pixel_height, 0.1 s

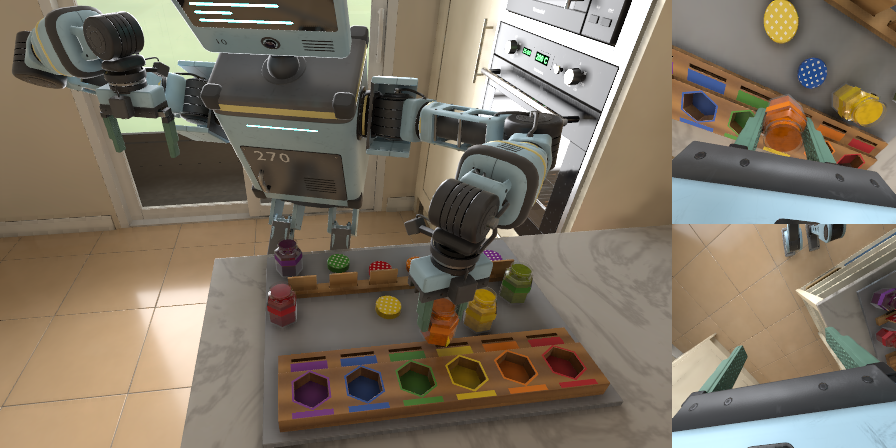R -379 353 762, 0 100 0, 98 0 -20, 110. L 170 508 455, 0 100 0, 95 0 32, 50. Base. Camera 608, 0 58 82, 100 0 0

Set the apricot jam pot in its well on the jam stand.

R145147255 L478328102500511500493 B500500500
